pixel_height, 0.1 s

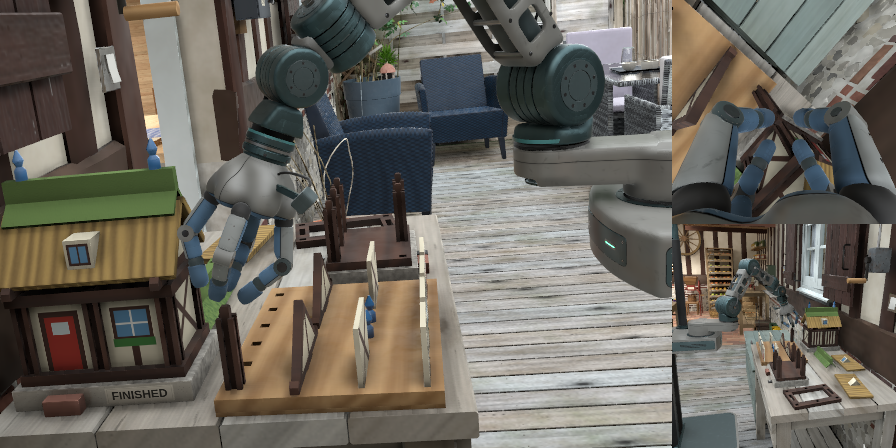R -165 298 906, -41 90 -12, -91 -39 13, 38, tips 0 -29 157, 29 0 158, 0 28 157, -28 0 157. Base. Camera 460, -2 25 97, 100 10 0

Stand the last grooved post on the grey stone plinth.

R224284157500500500501t500500500i500500500m500500500r500500500 B500500500
